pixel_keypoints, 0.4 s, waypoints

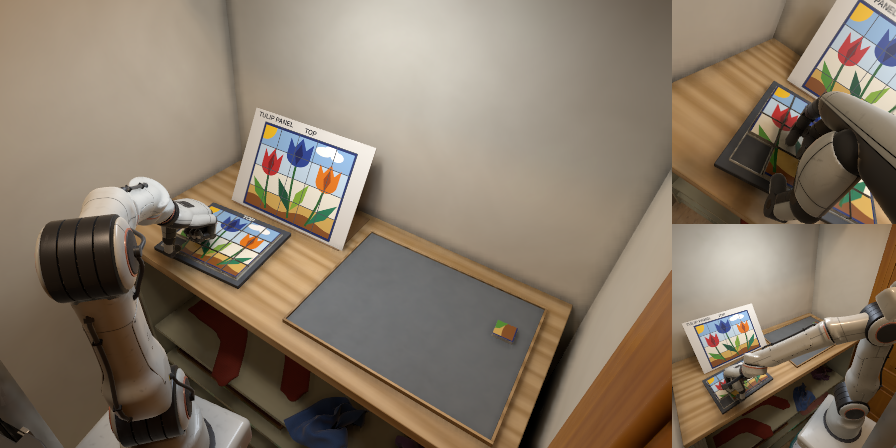R -404 54 1227, -16 72 68, 47 -54 69, 29, tips 23 31 157, 23 102 158, 9 62 105, -14 57 94, -30 56 84. Base. Camera 858, 4 -78 -62

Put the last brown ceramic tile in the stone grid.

R399490464393548465405533466t500500500i500500500m500500500r500500500l501500499
